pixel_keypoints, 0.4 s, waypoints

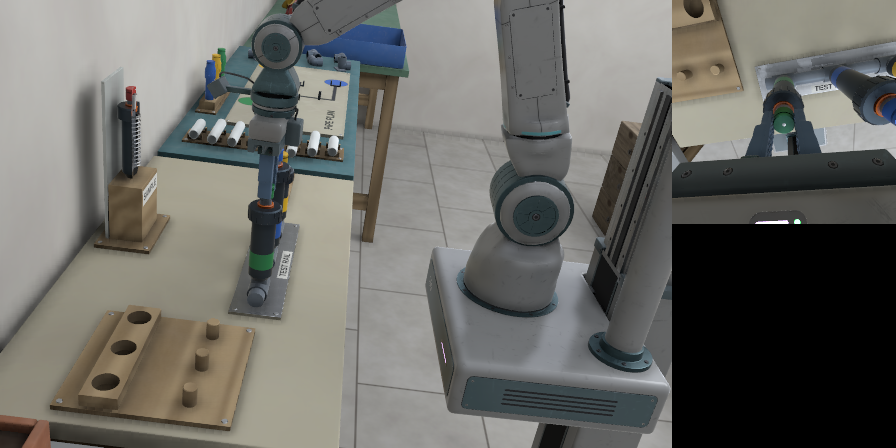R -107 -58 1102, -12 89 43, 12 -42 90, 22. Camera 1469, 12 -89 -44

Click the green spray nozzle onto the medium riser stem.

R435347506428463510432451502
